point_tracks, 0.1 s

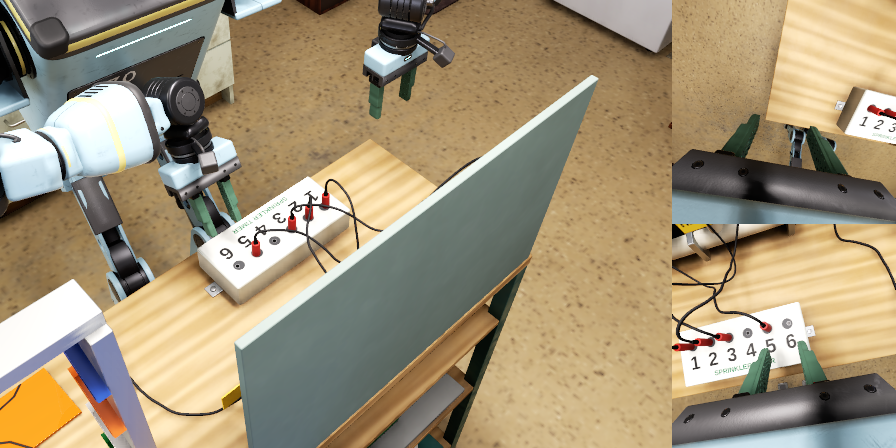R -180 -5 1140, 27 83 49, -73 51 -46, 38. L 96 -216 1270, -4 65 75, -72 50 -48, 66. Camera 981, 4 -65 -76
0: (193.6, 153.7, 1.081)
1: (235.6, 210.9, 1.153)
2: (206.5, 229.2, 1.127)
10: (396.9, 43.3, 1.180)
11: (372.6, 111.0, 1.249)
12: (405.9, 90.5, 1.291)

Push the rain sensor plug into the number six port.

0: (178.3, 172.8, 1.048)
1: (216.8, 226.4, 1.134)
2: (184.6, 246.7, 1.106)
10: (397.0, 43.3, 1.180)
11: (372.7, 111.0, 1.250)
12: (406.0, 90.5, 1.291)
